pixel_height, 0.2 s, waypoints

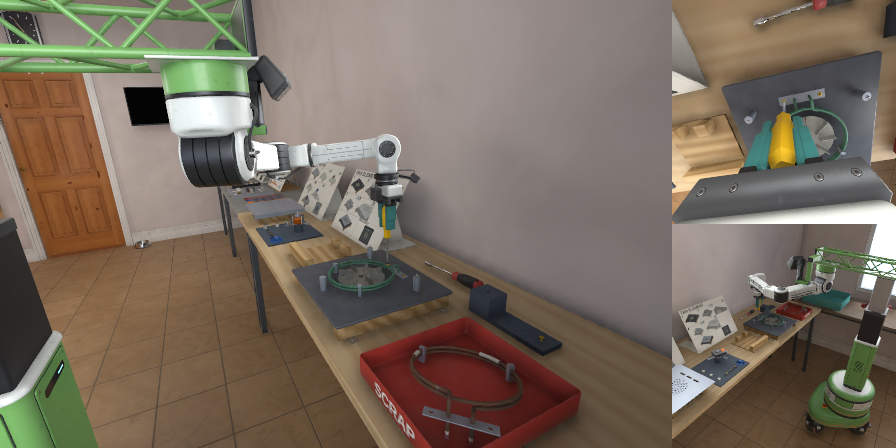R 137 296 947, 0 100 0, 38 0 -93, 27. Base. Camera 479, -2 29 96, 100 5 0

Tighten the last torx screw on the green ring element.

R386223182500524500474 B500500500
